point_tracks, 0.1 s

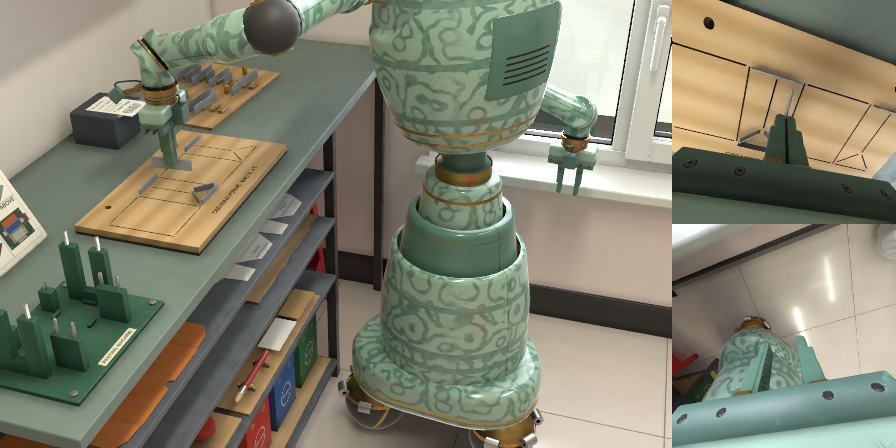R 586 -90 2247, 0 85 52, 92 21 -34, 30. L -318 -128 1707, 4 85 52, 26 -51 82, 1. Base. Camera 1652, -2 -85 -52
0: (573.2, 144.8, 2.184)
1: (556.7, 185.6, 2.255)
2: (576.6, 189.4, 2.238)
10: (160.8, 98.7, 1.644)
11: (171.7, 154.0, 1.715)
12: (167.3, 159.0, 1.698)
base: (0.000, 0.000, 0.000)

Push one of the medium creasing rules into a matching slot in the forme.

0: (573.2, 144.8, 2.185)
1: (556.7, 185.6, 2.255)
2: (576.6, 189.4, 2.238)
10: (158.1, 111.3, 1.636)
11: (169.3, 166.5, 1.706)
12: (164.5, 171.3, 1.690)
